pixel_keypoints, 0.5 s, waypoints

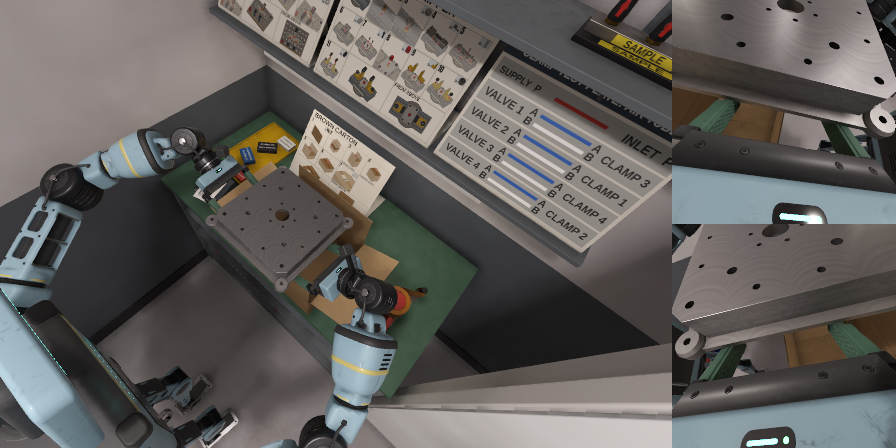R -60 94 806, -69 -27 67, 67 -58 46, 110. L -248 -55 867, 61 75 26, -61 65 -46, 110. Base. Camera 2038, 11 -49 -87

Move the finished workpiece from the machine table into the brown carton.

R508581484456578486492527484 L375413487389488490423445483 B515500500
